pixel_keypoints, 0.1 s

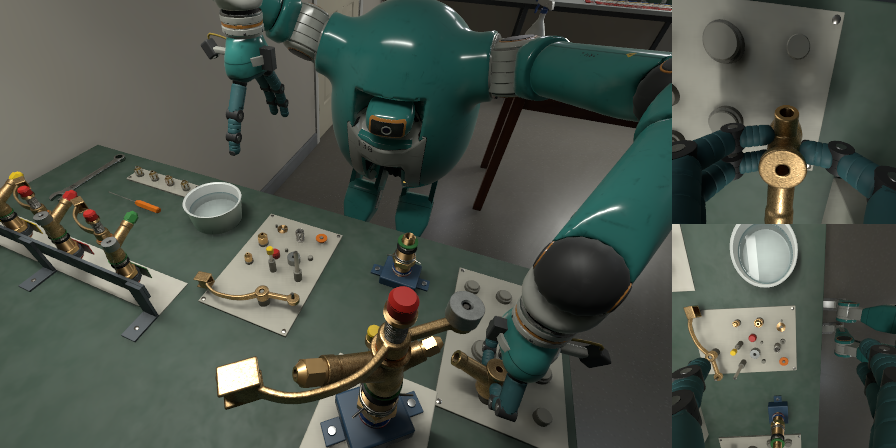R -137 -174 602, -1 72 69, 38 -64 67, 126, tips 0 -75 146, 12 74 147, -12 74 147. L 221 218 478, -2 73 69, -33 64 -69, 19, tips 0 20 129, 12 -15 131, -12 -17 132. Base. Camera 537, 2 -73 -69

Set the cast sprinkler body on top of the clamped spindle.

R411244501 L678616511647700519645676499t500486492i500514491m500516490 B500500500
